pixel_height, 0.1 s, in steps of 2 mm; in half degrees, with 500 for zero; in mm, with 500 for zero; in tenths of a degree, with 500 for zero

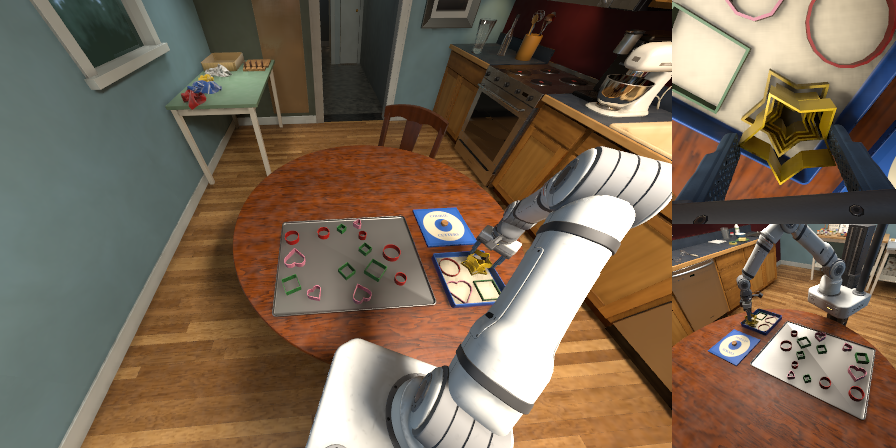R 541 695 450, 1 100 0, -65 1 76, 71. Base. Camera 1517, 0 75 66, 100 0 0

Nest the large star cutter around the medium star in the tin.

R483257409500500500496 B500500500
